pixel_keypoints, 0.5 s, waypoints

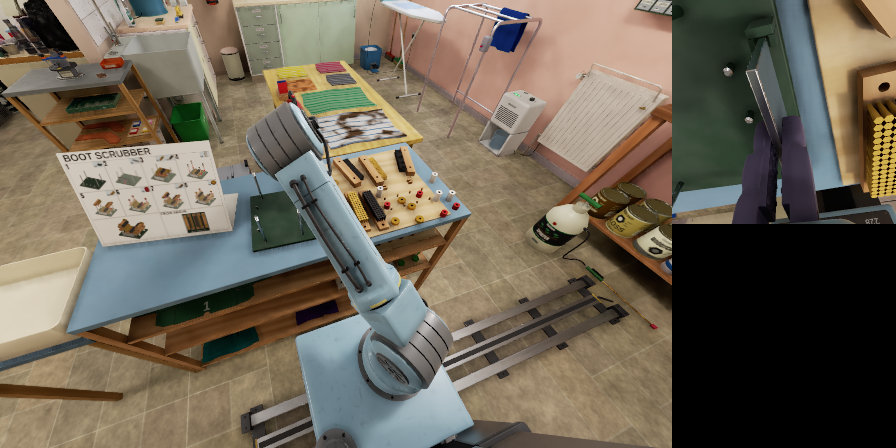R -84 -126 832, 0 61 79, 97 -20 15, 5. Base. Head -19 52. Camera 665, 0 -62 -78

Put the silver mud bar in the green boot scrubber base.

R472405503474447503478446501 B500500500
